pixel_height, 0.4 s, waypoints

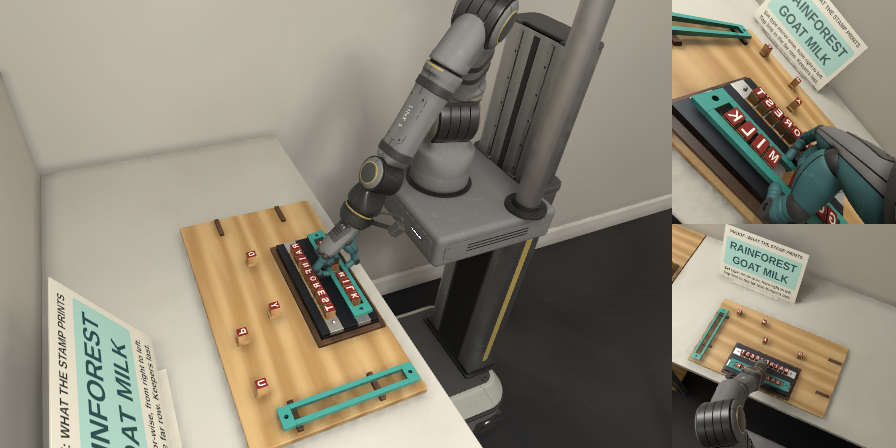R 36 716 726, 11 99 5, -91 12 -40, 19, tips 14 17 90, 14 61 91, 5 37 53. Base. Camera 754, 3 63 77, 100 -5 0

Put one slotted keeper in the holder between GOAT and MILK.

R336273036495500510485t500509497i502488496m500500500 B500500500
